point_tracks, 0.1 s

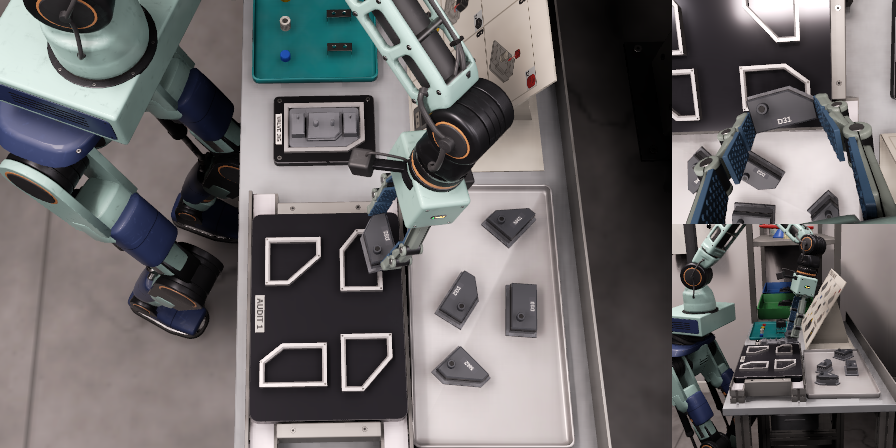R 65 10 1166, -25 40 88, -22 -91 35, 64. Camera 1229, 0 -36 -93
0: (417.3, 189.8, 1.060)
1: (394.6, 261.3, 1.151)
2: (378.8, 201.2, 1.181)

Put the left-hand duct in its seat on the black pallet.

0: (408.3, 200.4, 1.059)
1: (380.4, 265.0, 1.153)
2: (375.1, 210.2, 1.179)
